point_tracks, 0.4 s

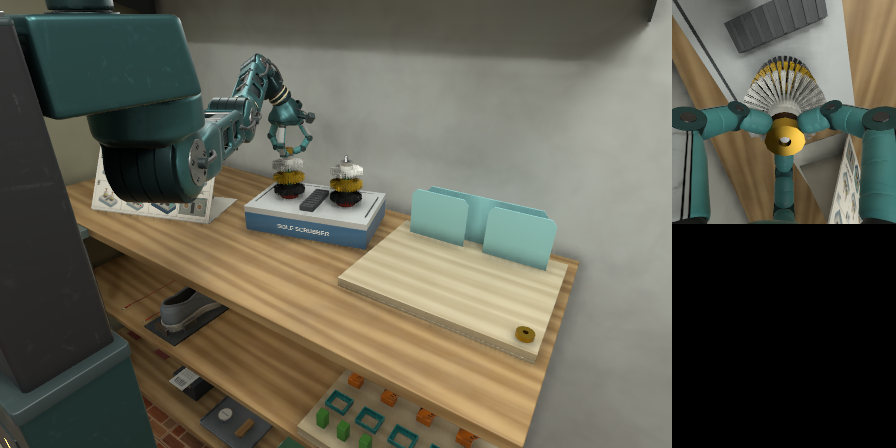R -137 -195 1182, 0 89 45, -94 16 -31, 27, tips 0 -21 135, 19 11 135, -20 11 135. Base. Camera 1366, 0 -89 -45
0: (285.0, 111.9, 1.128)
1: (295.1, 153.7, 1.189)
2: (279.0, 155.4, 1.174)
3: (0.000, -0.021, 0.135)
4: (0.019, 0.011, 0.135)
5: (-0.020, 0.011, 0.135)
base: (0.000, 0.000, 0.000)

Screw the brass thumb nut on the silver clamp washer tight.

0: (285.0, 111.6, 1.127)
1: (296.4, 153.3, 1.190)
2: (277.7, 155.1, 1.174)
3: (0.000, -0.025, 0.134)
4: (0.021, 0.013, 0.135)
5: (-0.023, 0.013, 0.135)
